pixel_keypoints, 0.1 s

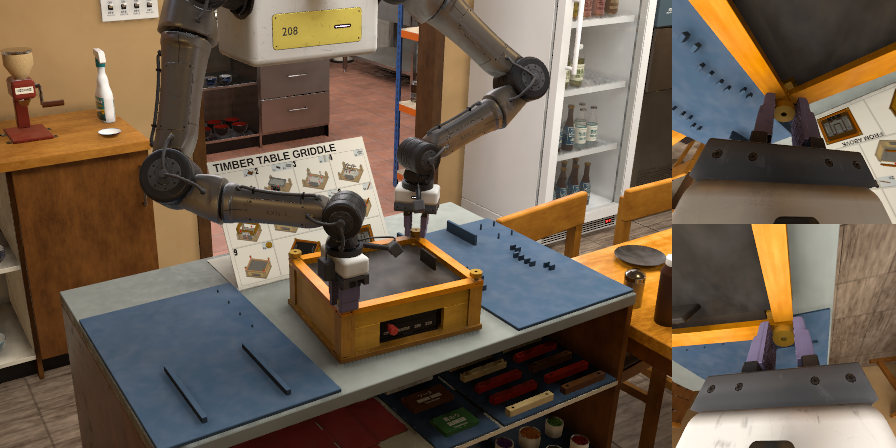R 15 144 1517, 0 92 39, 47 34 -81, 24. L 181 12 1833, 0 92 38, -97 -9 23, 23. Base. Camera 846, 0 -92 -38

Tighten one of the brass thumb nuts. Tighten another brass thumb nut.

R506527500503604505510624495 L580432500567503505590510496 B500500500
